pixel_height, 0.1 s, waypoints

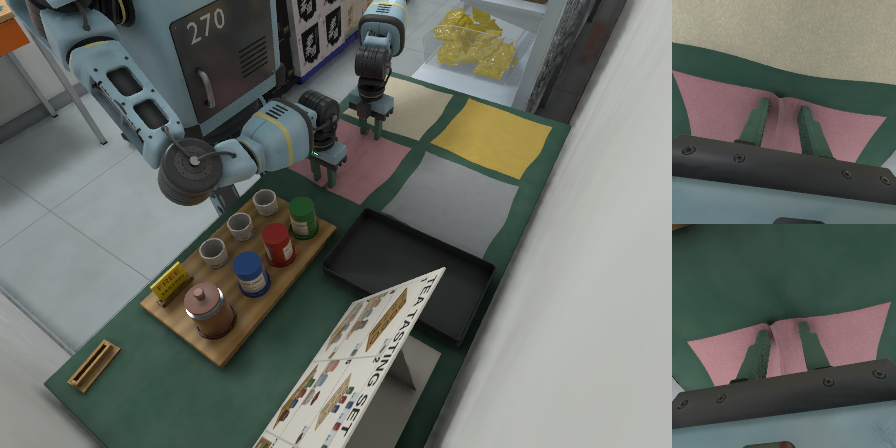R -59 716 711, 0 100 1, -82 0 58, 35. L 67 715 891, 1 100 0, 81 -1 -59, 35. Base. Camera 729, -3 78 62, 100 4 0

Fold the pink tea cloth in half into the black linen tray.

R324179011500500500498 L370132011500498500497 B500500500
